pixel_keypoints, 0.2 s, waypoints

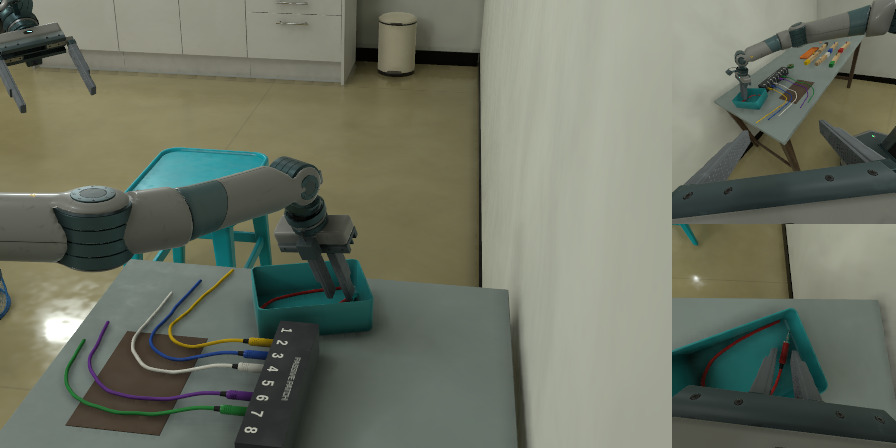R 6 118 1512, 29 72 63, 91 0 -42, 25. L -547 -252 1659, 50 79 -36, -83 32 -45, 128. Camera 830, 1 -89 -45

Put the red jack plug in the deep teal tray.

R480488483485561487518562482 L200242500
